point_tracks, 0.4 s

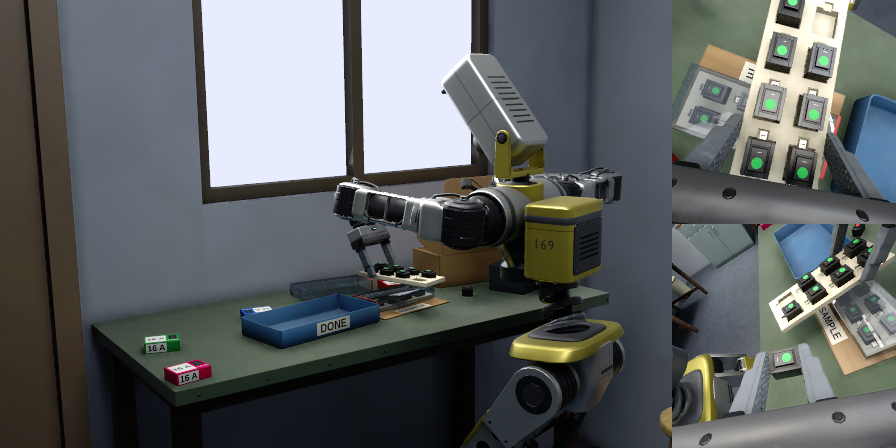R 337 36 2086, -56 67 -49, -53 17 83, 30. L 123 119 2096, 37 91 -17, -67 14 -73, 83. Base. Camera 557, -3 -99 -16
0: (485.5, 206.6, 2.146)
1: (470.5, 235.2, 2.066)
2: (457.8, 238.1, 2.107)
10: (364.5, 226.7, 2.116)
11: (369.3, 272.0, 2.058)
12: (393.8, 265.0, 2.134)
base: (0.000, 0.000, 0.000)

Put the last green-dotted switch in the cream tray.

0: (455.7, 217.8, 2.081)
1: (440.7, 249.7, 2.004)
2: (427.1, 249.1, 2.036)
10: (364.4, 226.6, 2.116)
11: (370.2, 271.7, 2.061)
12: (393.0, 265.1, 2.131)
